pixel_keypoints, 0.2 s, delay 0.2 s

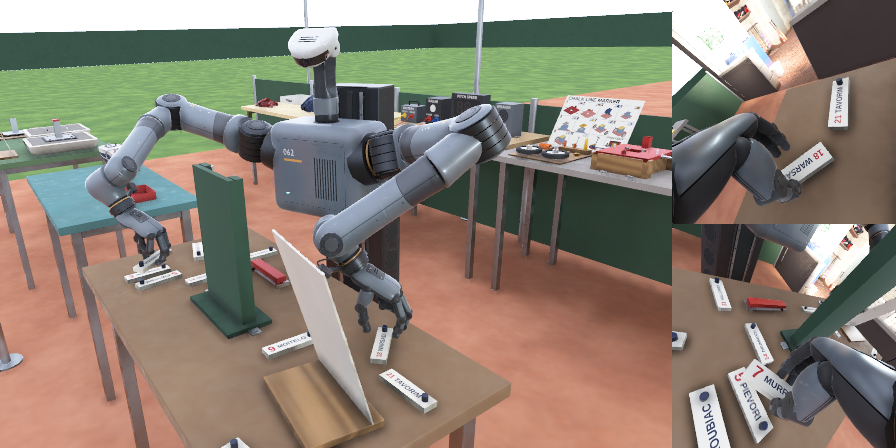R -477 85 1363, -2 91 41, 94 15 -29, 27, tips 17 24 124, 25 67 125, 6 68 125, -13 42 57. L 94 213 1071, 3 94 35, -98 -5 21, 44, tips 17 -16 124, 26 -77 125, 6 -77 125, -13 -40 66. Base. Camera 612, -3 -94 -34

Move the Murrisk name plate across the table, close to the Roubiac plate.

R303474558307532557314536555t501513497i499494499m500493498r500499501 L545574500531650499559655501t500501500i500500500m500501500r500500499 B500500500
